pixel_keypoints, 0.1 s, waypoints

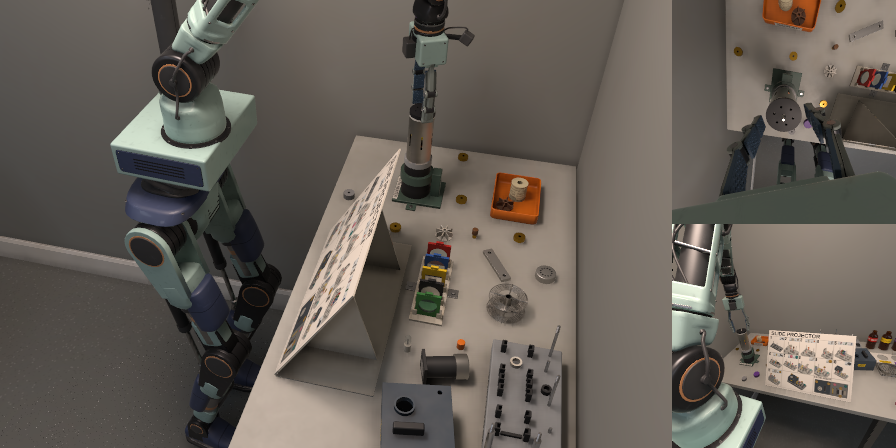R 195 -269 1587, 1 74 67, 18 66 -73, 71. Base. Camera 1109, 0 -75 -66

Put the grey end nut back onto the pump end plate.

R589246499580303498590335498 B500500500
